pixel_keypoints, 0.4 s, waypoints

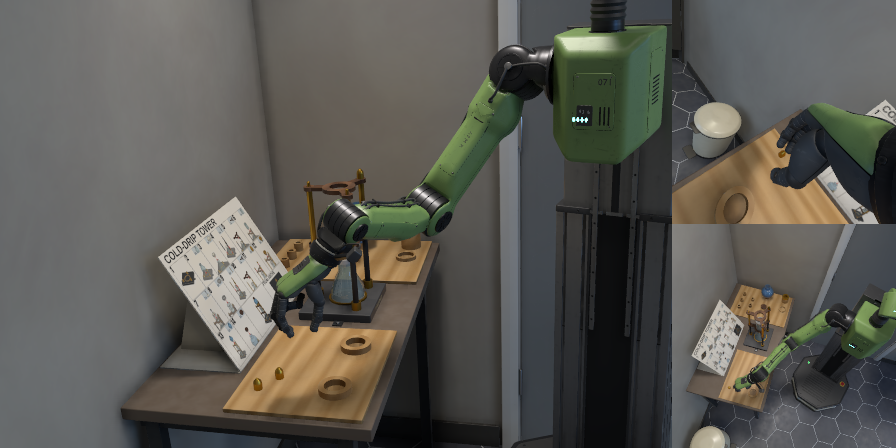R -66 196 1391, 8 94 33, -98 13 -12, 30, tips 15 24 124, 24 69 125, 6 69 125, -10 40 66. Base. Camera 780, -8 -94 -32

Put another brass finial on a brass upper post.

R433607574450685568429687575t500500500m500500500r500500499 B500500500
